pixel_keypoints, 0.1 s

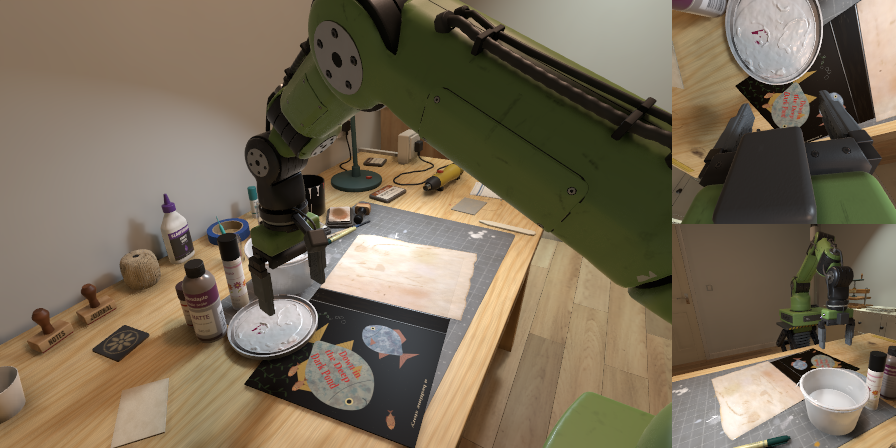R -68 104 613, 4 88 47, 71 -36 61, 94. Camera 499, -6 -89 -46

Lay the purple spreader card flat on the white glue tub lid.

R450494493429620492484570493
